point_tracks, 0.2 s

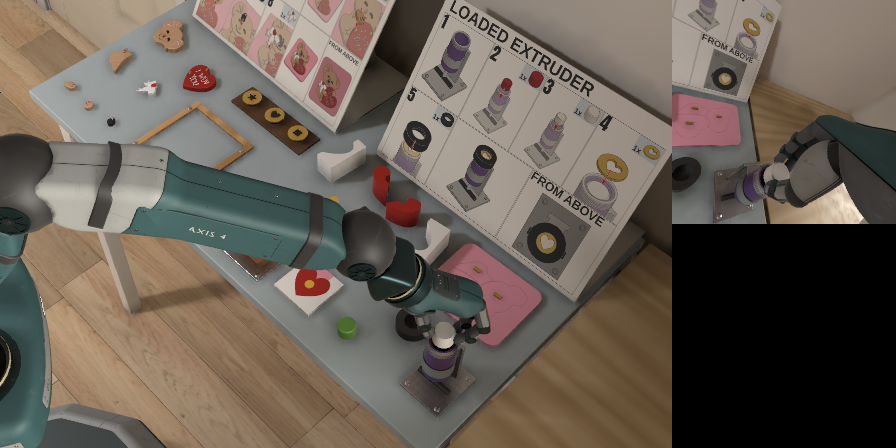R 140 135 1127, 0 60 80, 100 0 0, 22, tips 15 27 125, 21 64 125, 4 64 125. Base. Camera 1140, 1 -60 -80
0: (454.5, 276.5, 1.031)
1: (427.4, 328.1, 1.127)
2: (460.3, 328.2, 1.127)
3: (0.015, 0.027, 0.125)
4: (0.021, 0.064, 0.125)
5: (0.004, 0.064, 0.125)
base: (0.000, 0.000, 0.000)

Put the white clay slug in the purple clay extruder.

0: (453.5, 281.2, 1.039)
1: (432.7, 332.0, 1.135)
2: (453.5, 332.1, 1.135)
3: (0.015, 0.036, 0.123)
4: (0.020, 0.059, 0.124)
5: (0.004, 0.061, 0.124)
